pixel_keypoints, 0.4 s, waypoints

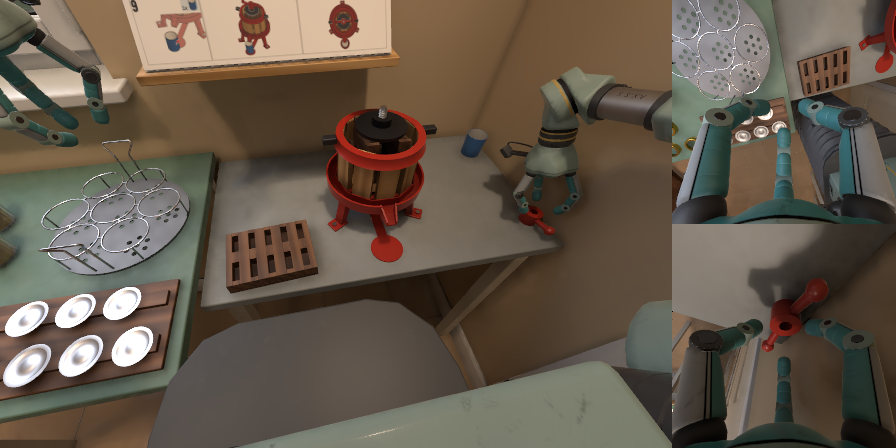R 478 -47 633, 21 80 56, 97 -25 -1, 55, tips 0 -36 147, 31 18 146, -31 18 146. L -341 -133 354, 14 55 82, 86 -48 18, 37, tips 0 27 146, 22 -13 146, -23 -13 146. Base. Head -11 51. Camera 523, 0 -62 -78

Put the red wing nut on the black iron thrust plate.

R703417549678489546708478545t500500499i500500500m500500500 L132186498262335499217362499t500500501i500500500m500500500 B500500500
